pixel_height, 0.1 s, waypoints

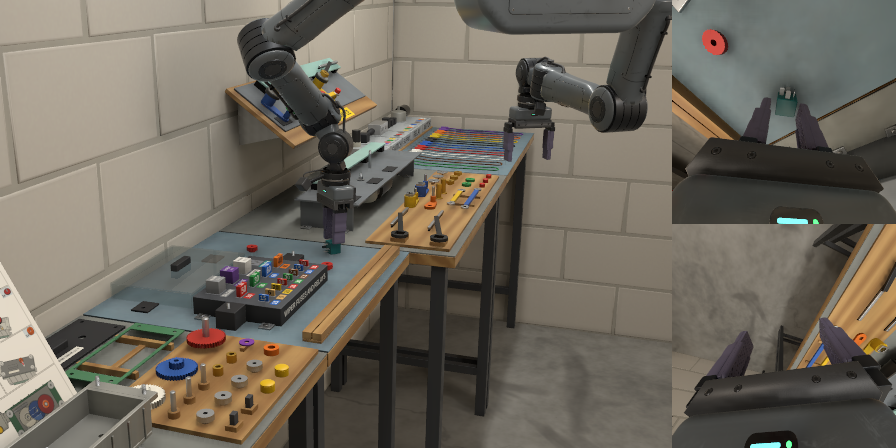R 485 435 2040, 0 100 0, -98 0 -21, 94. L -5 569 1790, -2 100 -3, -43 2 90, 37. Base. Camera 610, 0 29 96, 100 0 0

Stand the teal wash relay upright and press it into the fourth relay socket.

R527154175 L335226063479500543503 B500500499
